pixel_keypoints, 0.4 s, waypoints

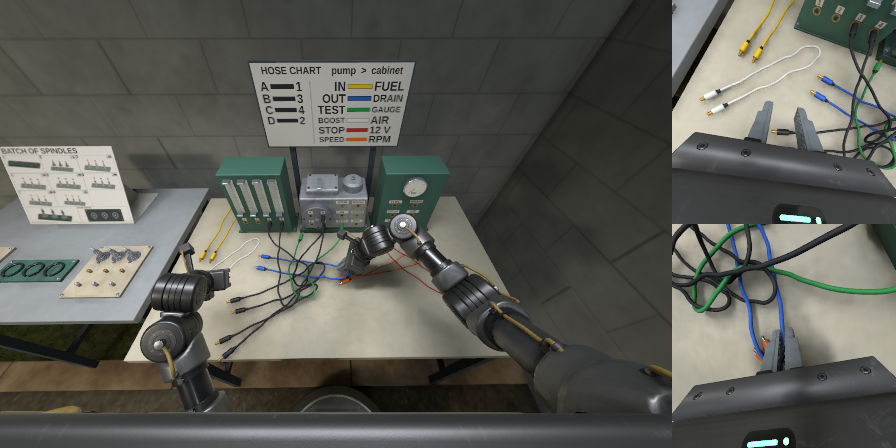R 18 149 786, -49 49 72, 23 -73 65, 5. L -342 147 647, -18 6 98, 98 -8 18, 31. Base. Head 0 48. Camera 718, 0 -67 -74

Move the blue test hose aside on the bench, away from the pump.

R573519458543538463544533455 L364587500 B500500500
